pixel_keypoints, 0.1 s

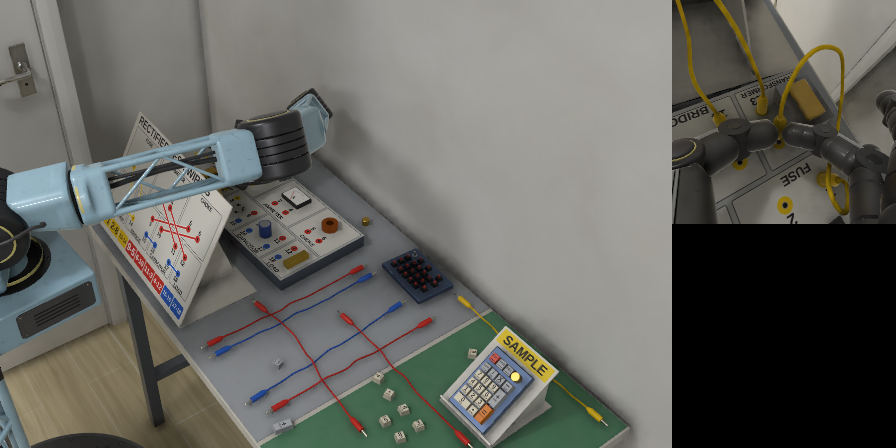R -272 -120 2093, -76 50 40, -13 -73 67, 3, tips 0 -17 159, 30 93 176, 0 9 161, -30 93 176. Base. Camera 1358, 1 -76 -65

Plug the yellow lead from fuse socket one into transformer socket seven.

R424387502390430503389424501t500512492i500500500m500483489r500500500 B500500500
